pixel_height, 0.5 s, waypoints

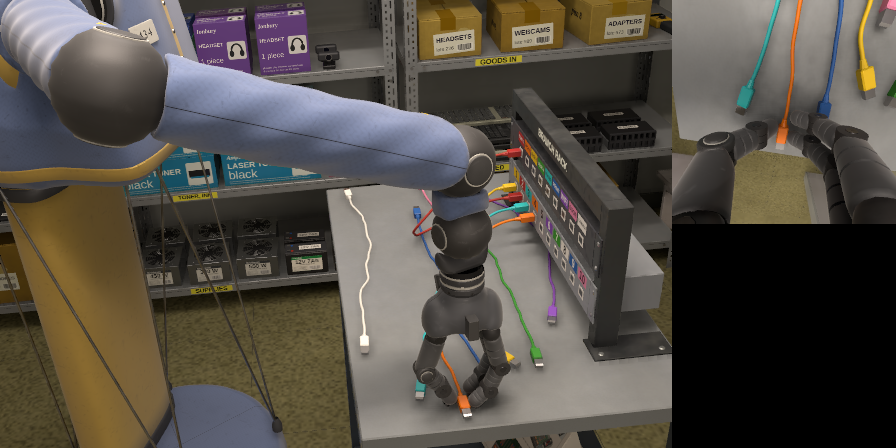R 128 780 878, 0 100 -3, 98 0 19, 13, tips 0 -19 176, 15 17 178, -15 15 178. Base. Camera 802, -3 49 87, 100 7 0

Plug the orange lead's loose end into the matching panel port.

R461390019500500500497t500499500i500492500m500499499 B500500500
